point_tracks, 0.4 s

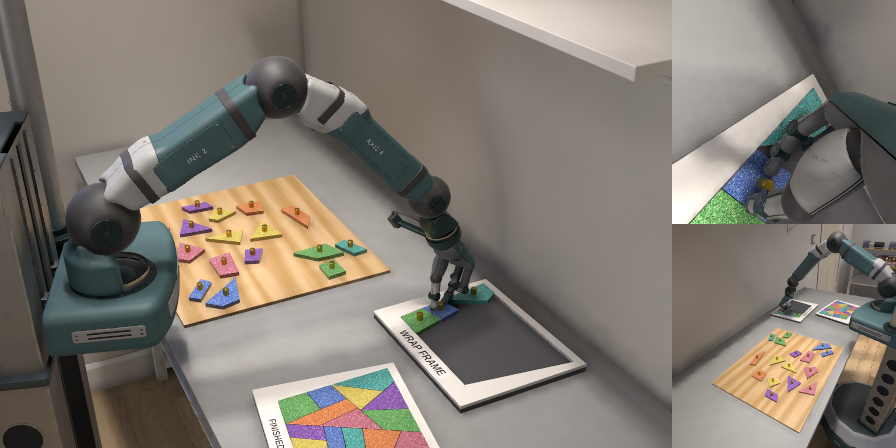R 213 149 1764, -14 97 18, 77 0 64, 13, tips 18 13 125, 22 43 118, 5 40 64. Base. Camera 985, -4 -89 -46
0: (458.0, 240.2, 1.743)
1: (441.3, 302.2, 1.754)
2: (453.6, 301.2, 1.775)
3: (0.018, 0.013, 0.125)
4: (0.022, 0.043, 0.118)
5: (0.005, 0.040, 0.064)
base: (0.000, 0.000, 0.000)

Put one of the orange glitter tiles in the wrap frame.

0: (456.3, 229.9, 1.740)
1: (439.9, 292.1, 1.750)
2: (451.9, 291.2, 1.772)
3: (0.018, 0.014, 0.125)
